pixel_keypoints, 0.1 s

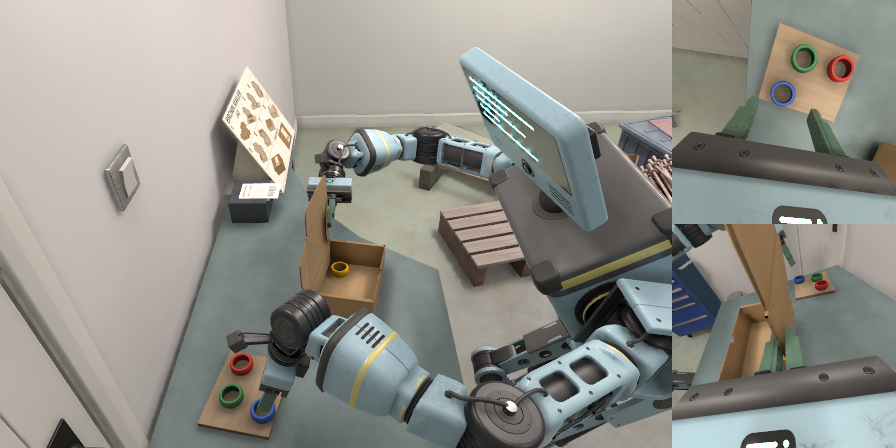R -24 -6 1148, -10 83 -54, -99 -4 12, 6. L -120 292 846, -32 71 62, 11 -63 77, 66. Base. Camera 864, -2 -78 -63

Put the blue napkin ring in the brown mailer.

R494438501492496502485496501 L448695517 B500500500
